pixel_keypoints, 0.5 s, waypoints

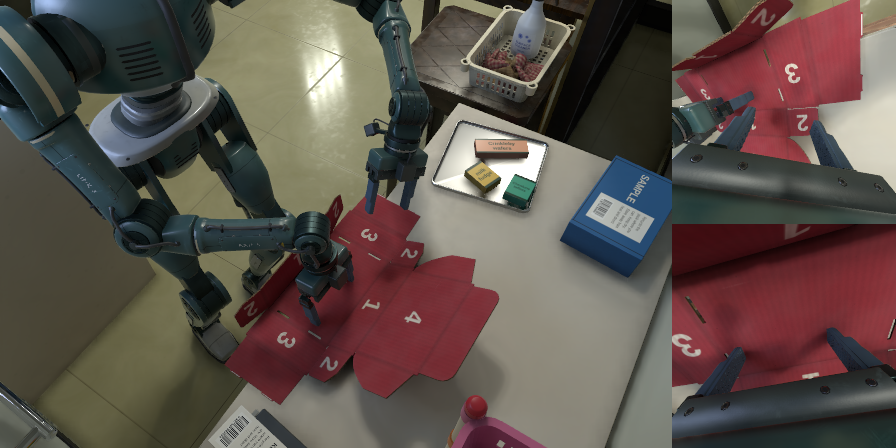R -8 149 1121, 16 64 75, 57 -68 46, 109. L 106 -39 1129, -14 84 52, 89 -12 44, 74. Base. Camera 1734, -4 -58 -81

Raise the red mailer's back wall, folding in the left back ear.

R482560510474649508511575511 L593418520591490523559500505 B500500500
